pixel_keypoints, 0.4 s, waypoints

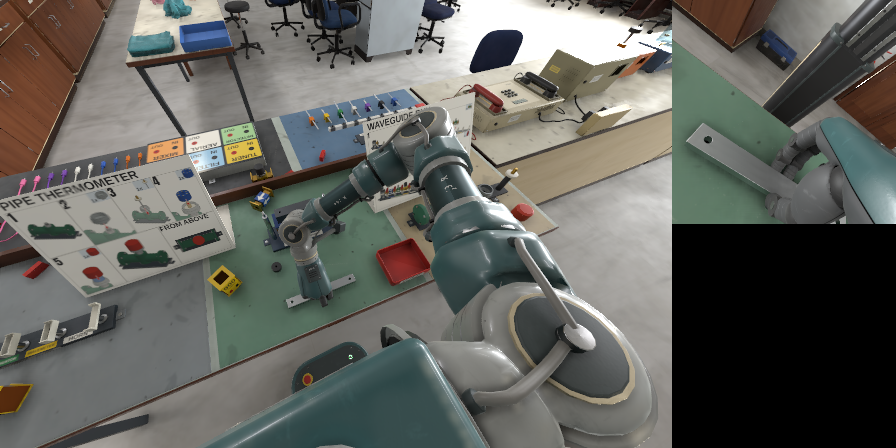R -39 190 640, 0 54 84, 37 78 -50, 19, tips 15 27 124, 24 61 125, 6 61 125, -10 43 56, -22 42 51. Base. Head -24 57. Camera 657, 0 -54 -84

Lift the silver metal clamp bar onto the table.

R483575497483585501489609494t500499500i500502501m500502500r500499500l501499500 B500500500
